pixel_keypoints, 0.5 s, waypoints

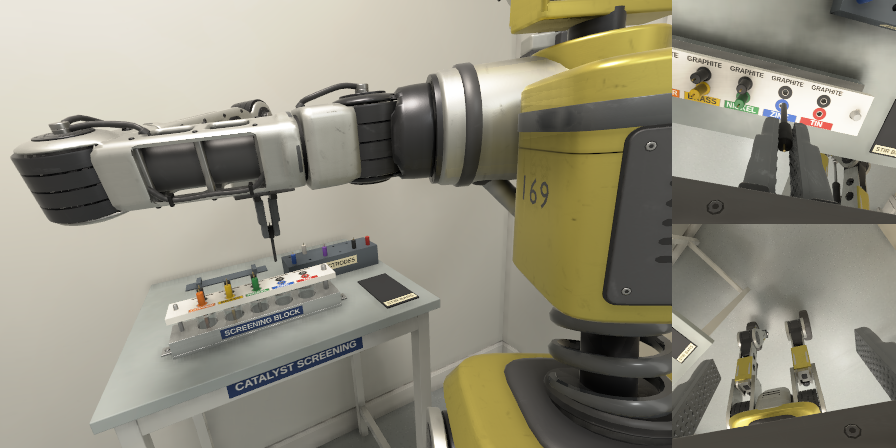R 429 -243 594, 11 96 27, 98 -6 -19, 110. L -129 13 593, 11 96 27, 92 -20 34, 11. Base. Camera 346, -11 -96 -27

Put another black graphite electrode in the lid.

R720214500 L429450520445536518432539522 B500500500
